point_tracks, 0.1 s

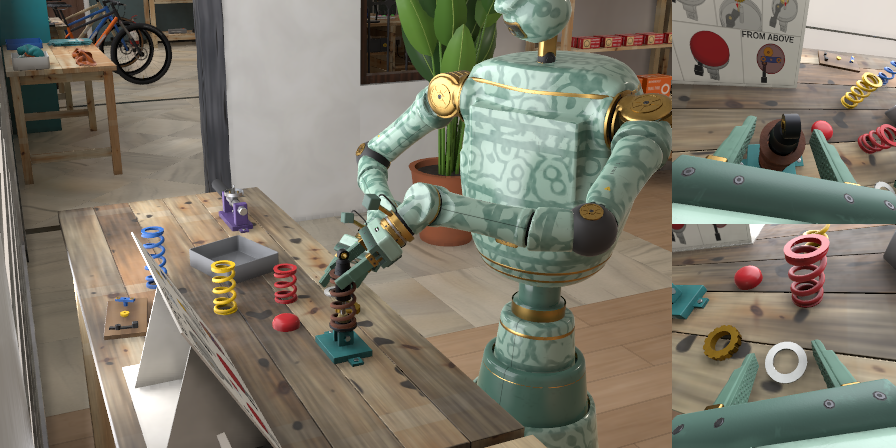R 1 139 1794, -57 77 -30, -69 -24 69, 68. L 7 93 1495, -78 62 9, -14 -32 94, 68. Base. Camera 745, -1 -94 -33
0: (364.9, 243.6, 1.831)
1: (349.0, 290.6, 1.764)
2: (322.2, 279.3, 1.825)
10: (389.2, 233.3, 1.484)
11: (335.5, 263.9, 1.536)
12: (342.4, 281.7, 1.454)
base: (0.000, 0.000, 0.000)

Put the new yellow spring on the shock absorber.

0: (364.9, 243.4, 1.831)
1: (349.0, 290.5, 1.764)
2: (322.2, 279.2, 1.825)
10: (389.1, 239.6, 1.488)
11: (335.4, 269.9, 1.540)
12: (342.4, 288.0, 1.458)
